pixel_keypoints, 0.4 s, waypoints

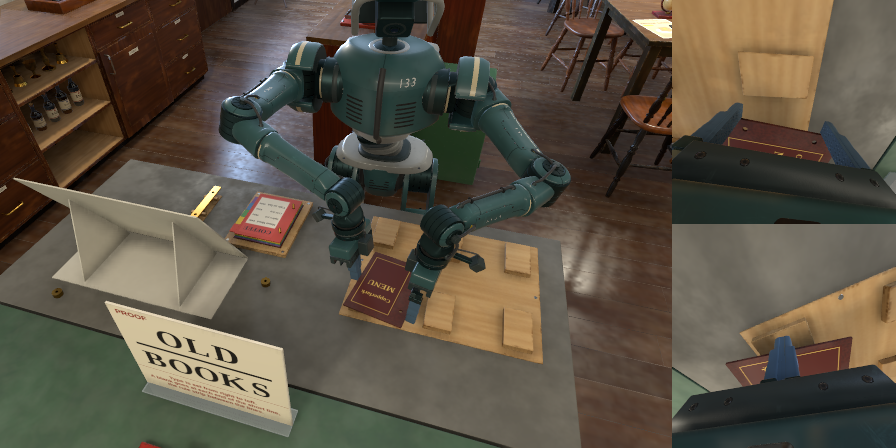R 44 111 1015, 13 78 61, 45 -59 66, 0. L 180 155 965, -6 73 68, -45 59 -67, 110. Base. Camera 820, 1 -74 -67

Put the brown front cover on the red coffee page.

R483484542490549539494540539 L557516551538603548558545546 B500500500
